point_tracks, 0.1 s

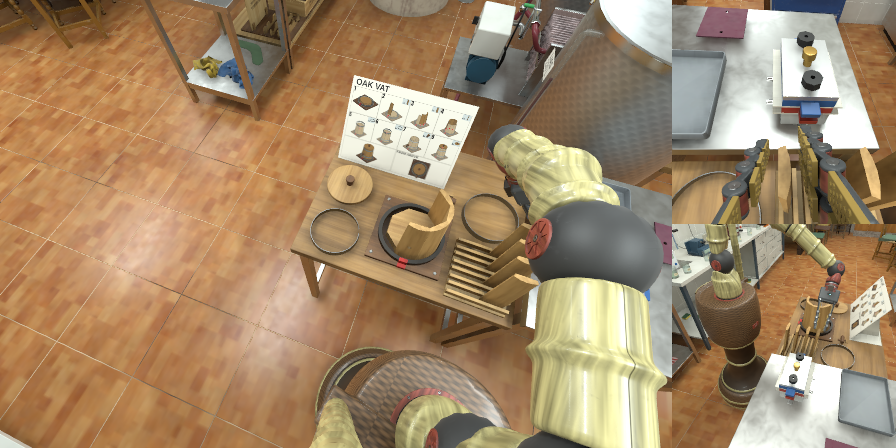R 549 -9 812, 63 59 51, -35 79 -50, 31. Base. Camera 1762, 0 -44 -90
0: (529.5, 189.9, 0.752)
1: (543.6, 212.0, 0.825)
2: (543.4, 227.2, 0.799)
base: (0.000, 0.000, 0.000)

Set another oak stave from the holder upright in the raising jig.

0: (529.0, 190.3, 0.754)
1: (543.1, 212.3, 0.827)
2: (542.9, 227.5, 0.801)
